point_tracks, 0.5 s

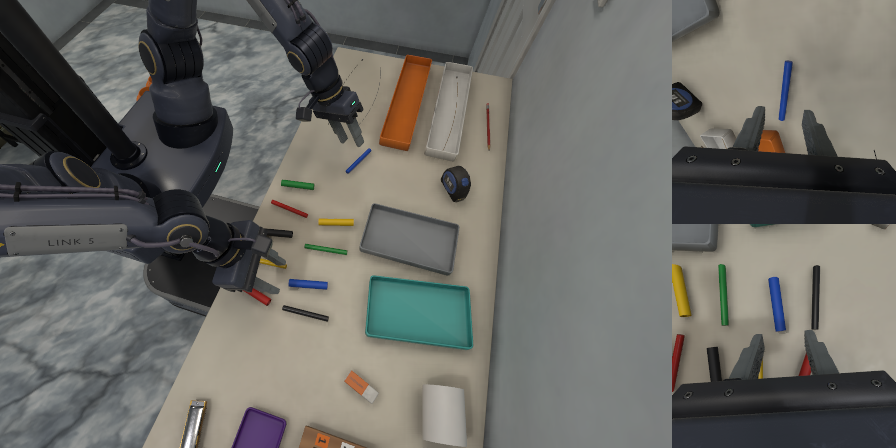R -116 97 620, 45 45 77, -14 89 -44, 46. L 36 -204 783, 39 56 73, -71 -32 62, 42. Camera 662, -1 -47 -88
0: (230.3, 249.3, 0.527)
1: (278.0, 257.9, 0.634)
2: (270.1, 291.1, 0.605)
10: (329.9, 95.3, 0.695)
11: (340.4, 135.9, 0.802)
12: (359.7, 139.9, 0.763)

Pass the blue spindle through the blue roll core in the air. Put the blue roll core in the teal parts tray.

0: (231.2, 250.4, 0.532)
1: (277.6, 258.8, 0.640)
2: (271.7, 291.7, 0.609)
10: (329.9, 98.1, 0.699)
11: (340.9, 136.9, 0.807)
12: (359.9, 141.5, 0.768)
